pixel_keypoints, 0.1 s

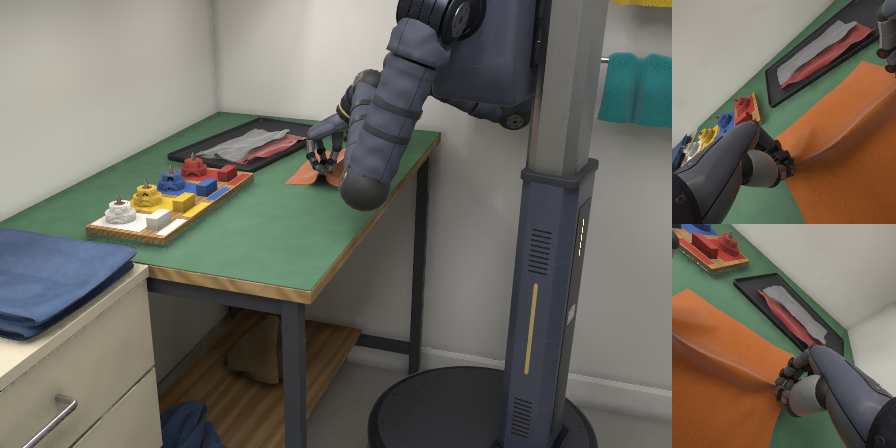R 42 -207 1963, -1 92 38, -95 -13 30, 0, tips 16 43 122, 21 56 124, 4 57 124, -12 54 121, -28 56 109. L -22 -130 1777, -1 92 38, 94 14 -31, 0, tips 14 -39 126, 21 -51 126, 3 -50 126, -13 -47 121, -28 -49 109. Base. Camera 596, 0 -93 -38

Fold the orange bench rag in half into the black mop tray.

R517300499520372499512370499t500506498i499495499m500500500r500500500l500500500 L490331499t502480493i499511496m501505498r500500500l500500500 B500500500
